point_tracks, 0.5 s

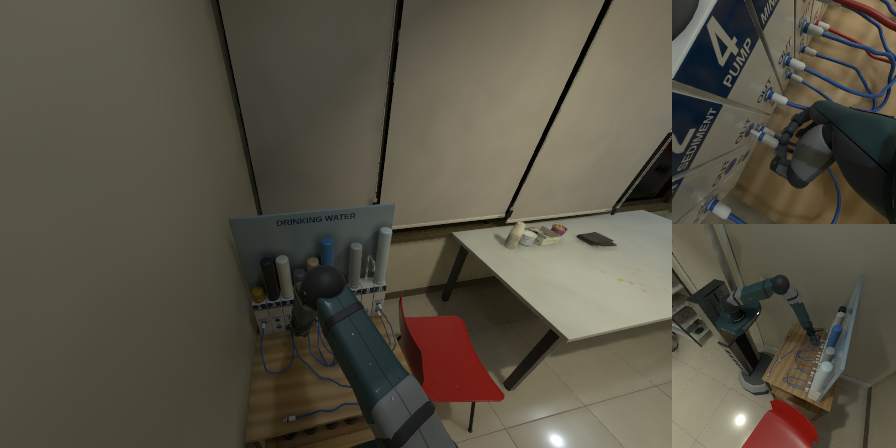R -195 453 953, -75 37 55, 66 52 55, 0, tips 19 36 107, 21 52 108, 7 46 62. Camera 1775, 0 -84 -54
0: (308.5, 326.1, 0.887)
1: (287.3, 328.8, 0.947)
2: (290.9, 330.0, 0.958)
3: (0.019, 0.036, 0.107)
4: (0.021, 0.052, 0.108)
5: (0.007, 0.046, 0.062)

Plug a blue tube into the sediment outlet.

0: (308.0, 324.2, 0.894)
1: (286.9, 327.0, 0.954)
2: (290.6, 328.2, 0.965)
3: (0.019, 0.052, 0.098)
4: (0.022, 0.038, 0.098)
